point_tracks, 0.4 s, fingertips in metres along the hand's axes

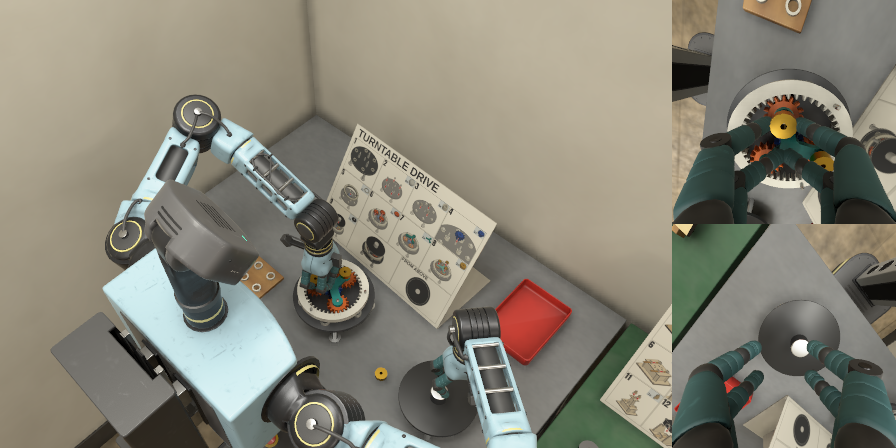R 240 307 1219, 4 62 79, -100 4 2, 46, tips 19 -31 131, 19 31 131, -19 31 131, -19 -31 131. L -30 129 1424, 4 61 79, 44 -72 54, 20, tips 18 17 130, 19 -18 131, -19 -5 126, -19 6 126. Base. Camera 1310, -4 -61 -79
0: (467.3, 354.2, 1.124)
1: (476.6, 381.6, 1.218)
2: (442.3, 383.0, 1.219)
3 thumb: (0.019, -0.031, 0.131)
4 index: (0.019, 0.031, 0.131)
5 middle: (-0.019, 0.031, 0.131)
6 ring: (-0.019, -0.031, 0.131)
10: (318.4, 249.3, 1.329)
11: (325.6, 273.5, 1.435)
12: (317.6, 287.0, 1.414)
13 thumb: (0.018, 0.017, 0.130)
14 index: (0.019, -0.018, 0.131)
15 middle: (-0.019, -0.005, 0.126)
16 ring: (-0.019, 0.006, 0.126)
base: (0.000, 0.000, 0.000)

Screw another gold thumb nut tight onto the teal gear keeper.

0: (467.3, 354.3, 1.124)
1: (476.7, 381.7, 1.218)
2: (442.4, 383.0, 1.219)
10: (311.5, 253.3, 1.323)
11: (320.6, 283.7, 1.418)
12: (309.6, 284.8, 1.417)
13 thumb: (0.019, -0.001, 0.123)
14 index: (0.020, 0.010, 0.117)
15 middle: (-0.019, 0.009, 0.118)
16 ring: (-0.019, -0.008, 0.119)
